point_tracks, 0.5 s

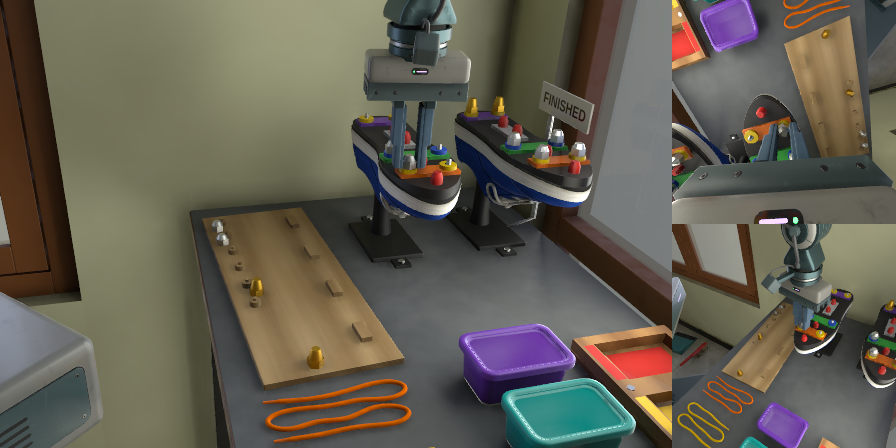R 86 -80 792, -3 89 45, -100 0 -7, 15. Base. Camera 1229, 3 -90 -44
0: (416.4, 52.8, 0.738)
1: (423.0, 155.4, 0.793)
2: (393.1, 155.3, 0.791)
base: (0.000, 0.000, 0.000)

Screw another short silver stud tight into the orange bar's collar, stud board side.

0: (416.3, 52.9, 0.738)
1: (427.9, 155.5, 0.794)
2: (388.1, 155.4, 0.790)
